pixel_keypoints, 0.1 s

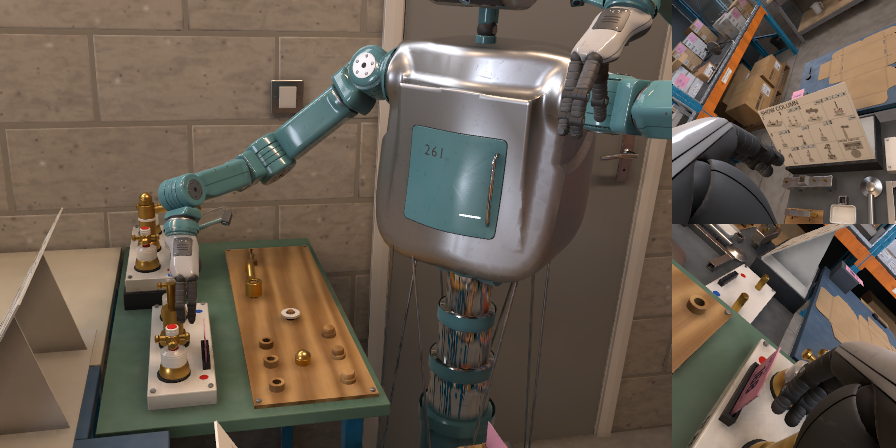R -274 160 1319, -3 94 34, 11 34 -93, 40, tips 16 20 125, 21 74 126, 4 74 125. L 312 -131 883, -3 94 34, 61 -25 75, 96, tips 15 12 123, 21 -106 124, 4 -106 125. Base. Camera 696, 3 -94 -34

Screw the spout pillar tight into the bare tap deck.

R337534506341613504339631508t500500500i500500500m500500500 L760195501760334500729354501 B500500500
